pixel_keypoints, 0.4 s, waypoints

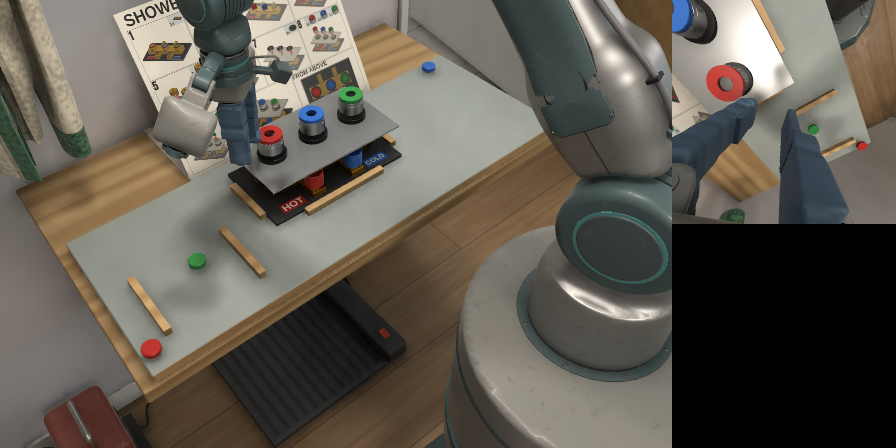R -141 -104 948, 3 73 68, -16 68 -72, 35. Camera 773, -4 -68 -73

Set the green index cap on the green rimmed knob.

R348362463372454461342481467
